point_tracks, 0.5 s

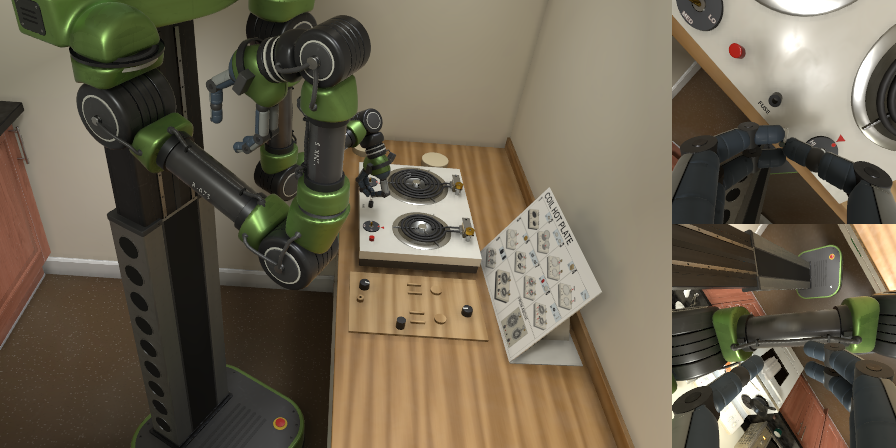R -157 -144 900, -46 53 72, 72 69 -5, 40, tips 0 -29 145, 12 28 146, -12 28 146. L 108 -87 1833, -12 75 65, 69 53 -49, 0, tips 0 8 129, 12 -8 131, -12 -5 130. Base. Camera 2049, 6 -78 -62
0: (260.1, 70.9, 0.814)
1: (216.6, 113.7, 0.901)
2: (244.9, 140.9, 0.898)
3: (0.000, -0.029, 0.145)
4: (0.012, 0.028, 0.146)
5: (-0.012, 0.028, 0.146)
10: (376.5, 163.0, 1.755)
11: (372.3, 196.5, 1.828)
12: (367.6, 193.1, 1.838)
13: (0.000, 0.008, 0.129)
14: (0.012, -0.008, 0.131)
15: (-0.012, -0.005, 0.130)
base: (0.000, 0.000, 0.000)

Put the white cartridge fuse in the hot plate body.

0: (260.2, 71.1, 0.814)
1: (216.6, 113.8, 0.901)
2: (245.0, 141.1, 0.898)
10: (377.2, 160.7, 1.781)
11: (372.8, 193.5, 1.856)
12: (367.9, 190.4, 1.864)
13: (0.000, 0.006, 0.128)
14: (0.012, -0.005, 0.129)
